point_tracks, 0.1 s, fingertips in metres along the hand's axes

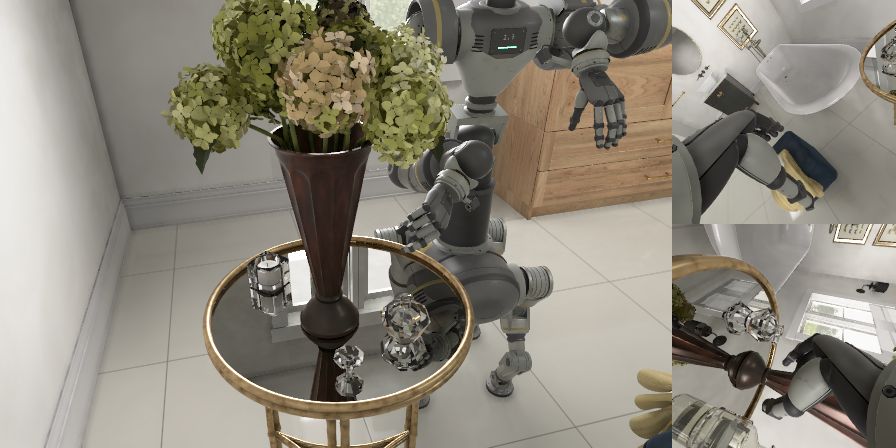R 124 28 915, -81 52 28, 2 49 -87, 34, tips 12 7 104, 12 71 105, 5 37 62, -9 33 56, -18 33 50. L 475 -170 953, 2 87 49, -15 -48 87, 81, tips 13 10 103, 18 -89 104, 3 -90 105, -11 -90 102, -24 -88 86. Camera 1437, -2 -87 -48
0: (461.4, 203.0, 0.882)
1: (401.6, 230.8, 0.938)
2: (405.6, 246.1, 0.891)
3 thumb: (0.012, 0.007, 0.104)
4 index: (0.012, 0.071, 0.105)
5 middle: (0.005, 0.037, 0.062)
6 ring: (-0.009, 0.033, 0.056)
7 little: (-0.018, 0.033, 0.050)
10: (600.7, 68.5, 0.895)
11: (571.2, 125.1, 0.997)
12: (602.1, 142.3, 0.910)
13 thumb: (0.013, 0.010, 0.103)
14 index: (0.018, -0.089, 0.104)
15 middle: (0.003, -0.090, 0.105)
16 ring: (-0.011, -0.090, 0.102)
17 little: (-0.024, -0.088, 0.086)

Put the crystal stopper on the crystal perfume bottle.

0: (461.5, 202.5, 0.881)
1: (401.6, 230.4, 0.938)
2: (405.6, 245.6, 0.890)
3 thumb: (0.012, 0.007, 0.105)
6 ring: (-0.009, 0.034, 0.055)
10: (600.6, 70.0, 0.896)
11: (571.1, 126.4, 0.998)
12: (601.9, 143.7, 0.911)
